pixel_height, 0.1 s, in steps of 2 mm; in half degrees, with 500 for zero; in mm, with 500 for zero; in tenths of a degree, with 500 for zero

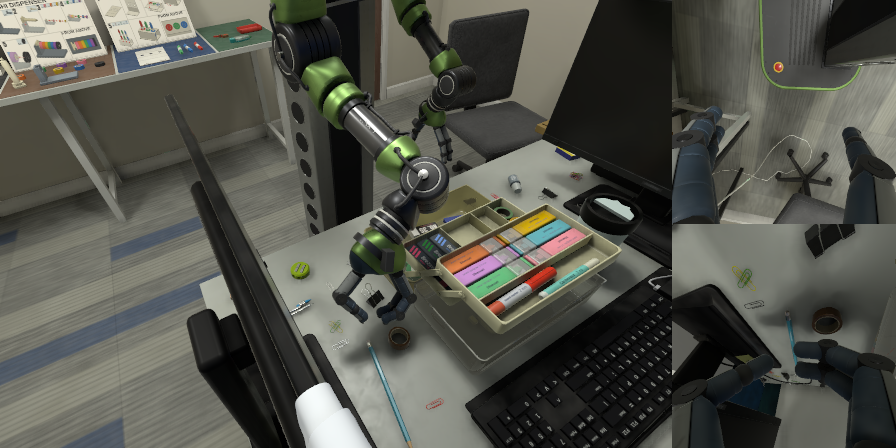R 28 507 309, -10 85 -51, 95 23 20, 19, tips 0 -19 129, 12 18 130, -12 18 130. L 259 595 974, 1 100 -6, -58 5 81, 126, tips 0 75 145, 12 -74 147, -12 -74 147. Base. Camera 1328, -4 68 73, 100 6 0

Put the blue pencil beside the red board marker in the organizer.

R374328406499497501501t500500500i500500500m500500500 L428149366 B500500500
